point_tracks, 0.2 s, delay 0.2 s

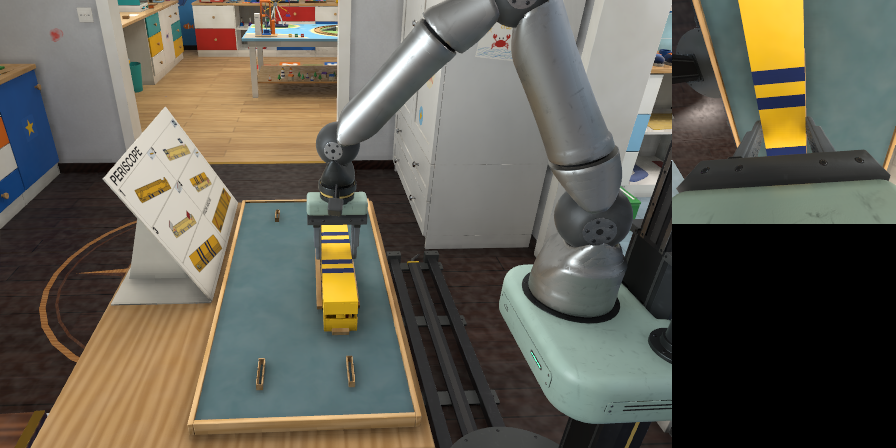R 0 55 985, -1 87 49, -100 1 -5, 57. Camera 609, 1 -87 -49
0: (336.1, 196.0, 0.927)
1: (354.8, 250.5, 0.987)
2: (315.4, 251.1, 0.983)

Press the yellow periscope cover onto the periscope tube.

0: (336.0, 199.6, 0.930)
1: (352.1, 253.7, 0.991)
2: (318.0, 254.2, 0.987)
